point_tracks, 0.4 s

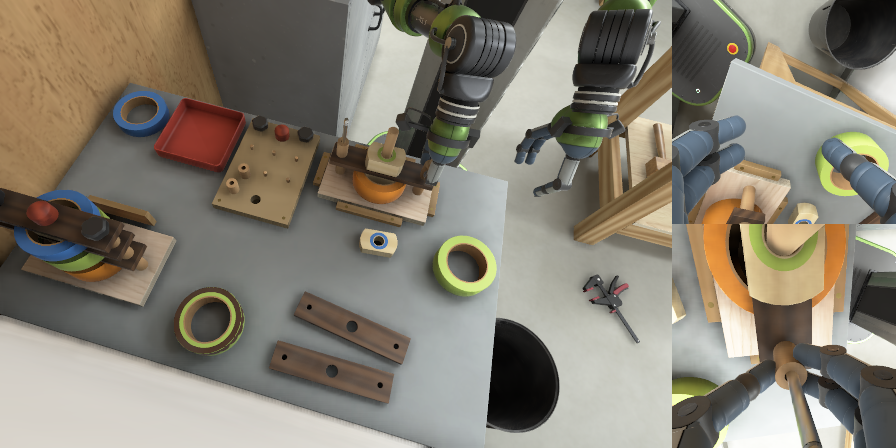R 177 -105 710, -1 33 94, 24 -92 32, 9, tips 0 -12 145, 12 15 146, -12 14 146. L 365 -94 695, -17 49 85, 8 87 -49, 57, tips 0 37 145, 12 -36 147, -12 -37 147. Base. Camera 1521, 6 -42 -91
0: (447.5, 131.5, 0.596)
1: (427.7, 173.9, 0.705)
2: (430.1, 160.4, 0.714)
3: (0.000, -0.012, 0.145)
4: (0.012, 0.015, 0.146)
5: (-0.012, 0.014, 0.146)
10: (579.8, 125.9, 0.593)
11: (540.0, 189.5, 0.676)
12: (525.9, 156.1, 0.714)
13: (0.000, 0.037, 0.145)
14: (0.012, -0.036, 0.147)
15: (-0.012, -0.037, 0.147)
base: (0.000, 0.000, 0.000)

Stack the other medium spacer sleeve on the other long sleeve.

0: (447.5, 131.0, 0.596)
1: (427.7, 173.7, 0.704)
2: (430.2, 160.0, 0.714)
3: (0.000, -0.014, 0.145)
4: (0.012, 0.016, 0.146)
5: (-0.012, 0.015, 0.146)
10: (579.8, 126.0, 0.593)
11: (540.1, 189.7, 0.676)
12: (525.8, 156.1, 0.714)
14: (0.012, -0.037, 0.147)
